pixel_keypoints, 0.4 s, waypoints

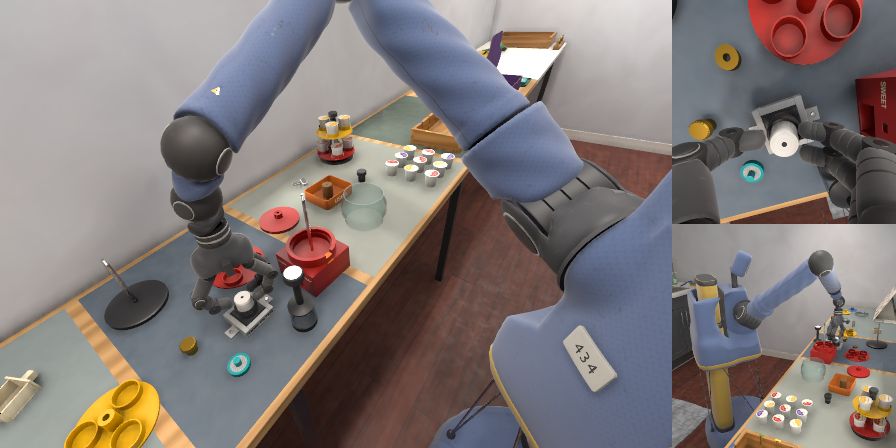R -201 161 653, 8 77 63, 86 -38 35, 38, tips 0 -33 159, 15 26 161, -15 30 160. Base. Camera 579, -8 -77 -63

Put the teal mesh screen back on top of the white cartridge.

R380529439383604443415583449t500497500i500508499m500505500 B500500500
